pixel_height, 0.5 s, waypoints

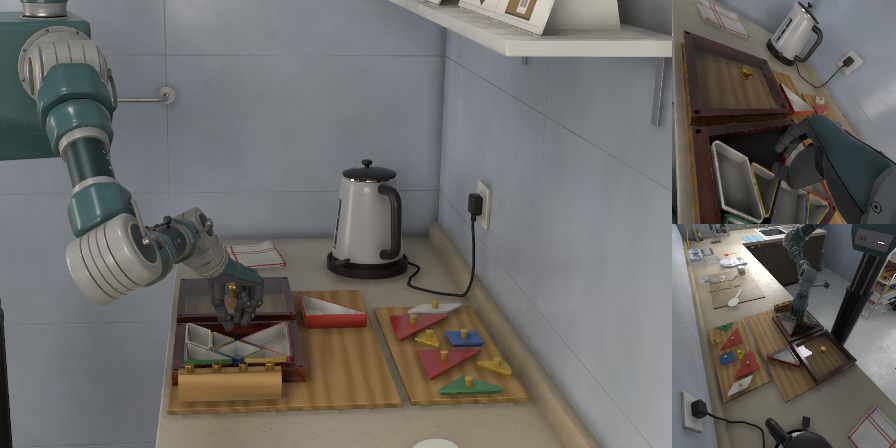R -165 672 1751, 6 100 6, 64 -9 76, 14, tips 15 33 124, 24 62 125, 6 62 125, -10 41 65, -21 40 58. Base. Camera 744, 0 27 96, 100 -2 0

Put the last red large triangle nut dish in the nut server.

R312292074494499504501t500501500i500500499m500500499r500499501l500500501 B500500500
